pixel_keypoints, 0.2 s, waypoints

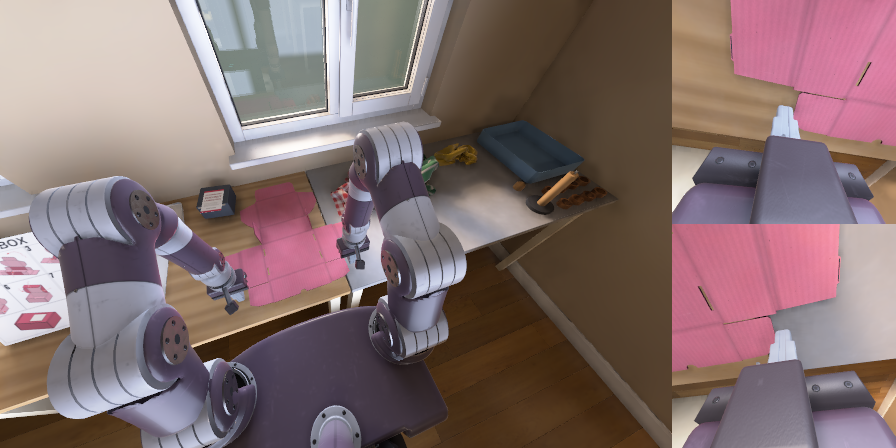R 53 121 783, 0 58 81, 94 -28 20, 0. L -302 226 705, 0 60 80, 94 -28 20, 0. Base. Camera 1518, 0 -59 -81

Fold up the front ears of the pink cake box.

R515530527510556524516554524 L393589529410608526404611526 B500499500
